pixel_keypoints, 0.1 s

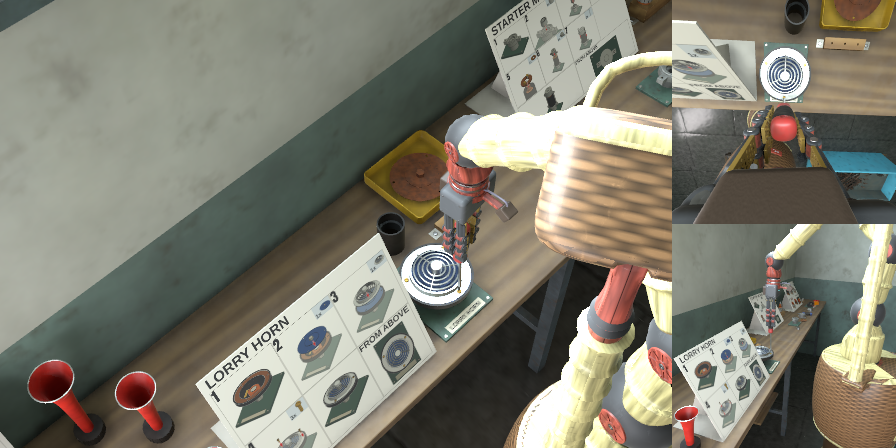R 228 31 1548, 7 57 82, 67 -64 39, 30. Base. Camera 1552, -7 -57 -82

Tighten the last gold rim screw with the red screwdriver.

R629465500622530503629518496 B500500500
